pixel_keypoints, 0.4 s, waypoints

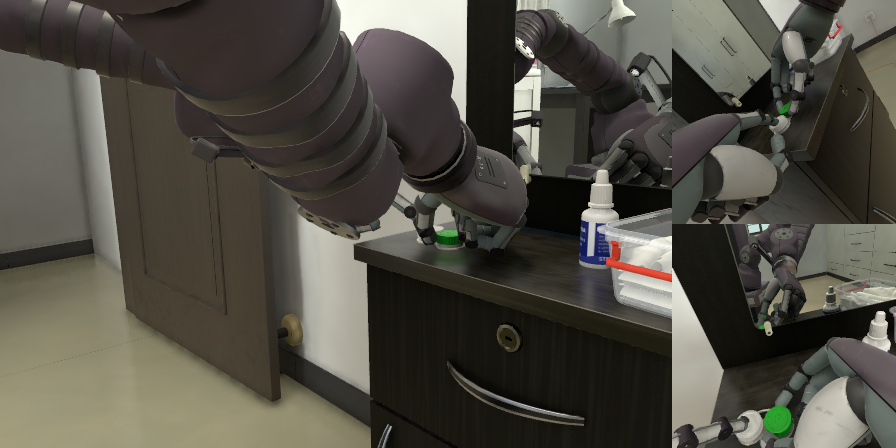R 120 9 644, -9 54 83, 98 -9 17, 13, tips 15 21 139, 14 63 141, 7 35 80, -9 33 70, -22 32 62. L 14 34 724, 33 93 12, -91 28 30, 0, tips 34 -88 106, 33 -143 125, 5 -32 67, -9 -30 61, -22 -30 56. Camera 789, -4 -98 -21

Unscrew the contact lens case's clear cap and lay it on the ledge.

R646405501604513503621511499t506551476i508451467m500500494r500500494l500500496 L483432499497581505513578505t501500500i493553521m500500500r500499500l500500500
